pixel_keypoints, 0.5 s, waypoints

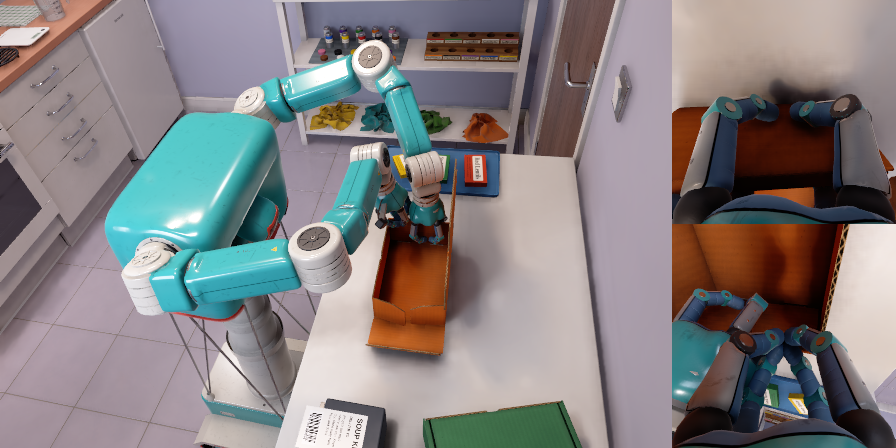R 153 -9 1239, 38 58 72, -52 -51 68, 2, tips 0 -9 124, 9 0 124, 0 6 122, -7 0 122. L 226 32 1275, 17 70 69, 83 -47 28, 14, tips 0 16 118, 15 0 118, 0 -12 117, -12 0 116. Base. Camera 973, -11 -70 -71

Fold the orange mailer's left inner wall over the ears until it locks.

R548449505567501502560492506t500501499i499500499m500508504r495500502 L588467504597514504584527503t500501502i497500500m500501502r498500502 B500500500
